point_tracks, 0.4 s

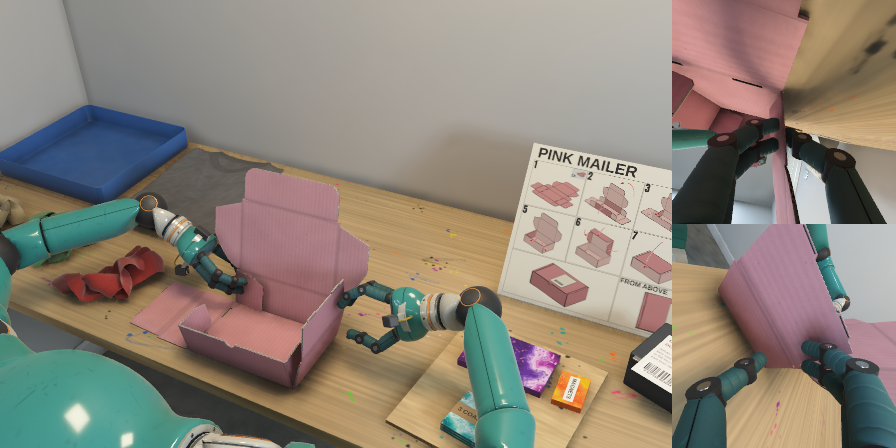R 28 163 1272, -83 13 55, -17 -99 -2, 37, tips 0 -28 146, 12 27 147, -12 27 146. L -184 112 1441, 79 60 -9, 38 -37 85, 0, tips 0 5 145, 12 -11 146, -12 -12 143. Base. Camera 954, -4 -82 -57
0: (412.5, 312.8, 1.207)
1: (353.8, 333.4, 1.273)
2: (348.3, 300.8, 1.272)
3: (0.000, -0.028, 0.146)
4: (0.012, 0.027, 0.147)
5: (-0.012, 0.027, 0.146)
10: (193.6, 243.3, 1.451)
11: (243.6, 278.2, 1.449)
12: (238.7, 282.6, 1.432)
13: (0.000, 0.005, 0.145)
14: (0.012, -0.011, 0.146)
15: (-0.012, -0.012, 0.143)
base: (0.000, 0.000, 0.000)

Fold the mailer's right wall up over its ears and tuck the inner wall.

0: (400.1, 307.0, 1.228)
1: (344.3, 321.9, 1.302)
2: (333.6, 294.6, 1.279)
4: (0.012, 0.028, 0.148)
10: (191.1, 248.4, 1.450)
11: (242.3, 281.8, 1.452)
12: (237.3, 287.3, 1.436)
13: (0.000, -0.016, 0.132)
14: (0.012, 0.014, 0.133)
15: (-0.012, 0.002, 0.137)
